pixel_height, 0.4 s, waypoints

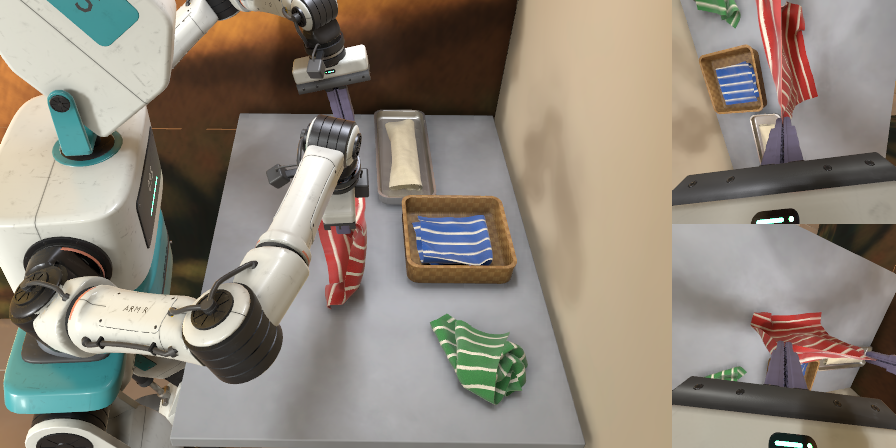R 13 751 798, 7 93 37, -2 -37 93, 2. L 26 726 1021, 23 97 0, -97 23 0, 2. Base. Camera 938, 0 68 73, 100 0 0

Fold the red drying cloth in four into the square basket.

R358235161500500492498 L362144187500500499498 B500500500
